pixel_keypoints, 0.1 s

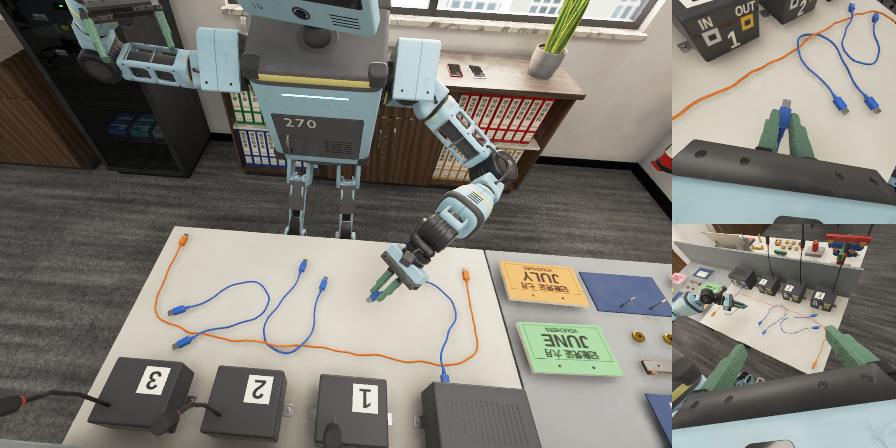R -390 -345 617, 37 93 7, -86 36 -36, 110. L 106 174 787, -62 73 28, -55 -66 52, 15. Base. Camera 789, 3 -64 -77

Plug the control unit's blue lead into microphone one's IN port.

R278151500 L570554480537607465543615477 B500500500
